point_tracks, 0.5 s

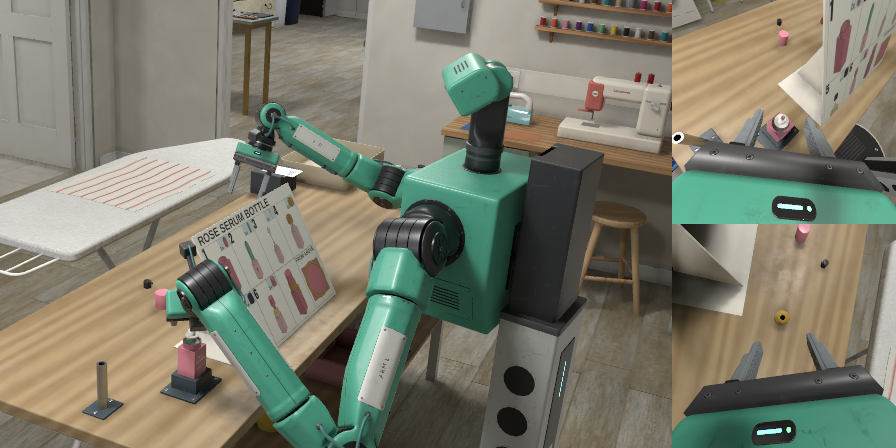R -233 -79 2175, -31 95 -2, -95 -31 -4, 66. L -269 177 1593, -24 36 90, 96 -3 27, 60. Camera 923, 7 -93 -36
0: (258.7, 147.9, 2.177)
1: (260.2, 197.4, 2.177)
2: (228.4, 187.1, 2.173)
10: (198.2, 299.7, 1.485)
11: (213.6, 315.9, 1.604)
12: (170.6, 318.5, 1.582)

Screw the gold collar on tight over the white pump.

0: (237.9, 174.4, 2.145)
1: (248.7, 221.7, 2.182)
2: (215.5, 218.5, 2.161)
10: (198.3, 299.6, 1.485)
11: (213.7, 315.9, 1.604)
12: (170.7, 318.4, 1.582)
